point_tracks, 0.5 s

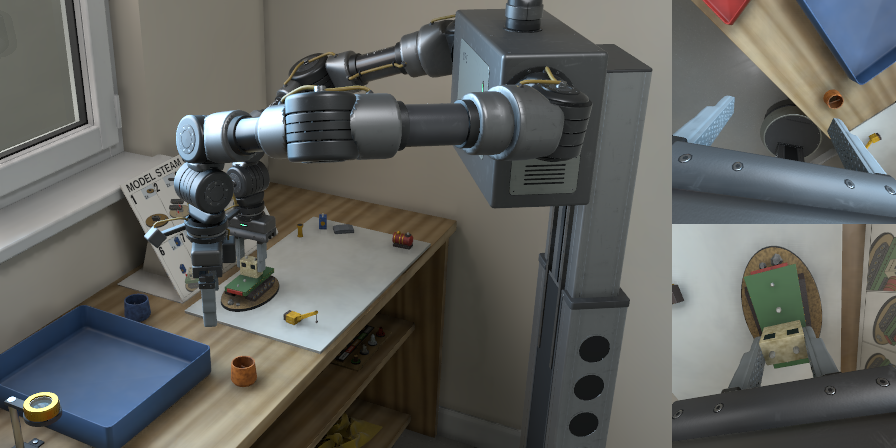R -194 91 2068, 0 91 41, -90 -18 39, 43. L -210 129 1522, 0 91 42, -9 -42 90, 110. Base. Camera 1034, 0 -91 -42
0: (248.3, 214.6, 2.018)
1: (262.2, 265.4, 2.055)
2: (238.3, 259.9, 2.080)
10: (206.2, 235.6, 1.472)
11: (211.5, 281.5, 1.581)
12: (209.1, 319.8, 1.463)
base: (0.000, 0.000, 0.000)

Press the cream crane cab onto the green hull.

0: (248.1, 217.7, 2.021)
1: (260.1, 267.9, 2.060)
2: (240.0, 263.3, 2.081)
10: (206.3, 235.7, 1.471)
11: (211.5, 281.6, 1.581)
12: (209.2, 320.0, 1.463)
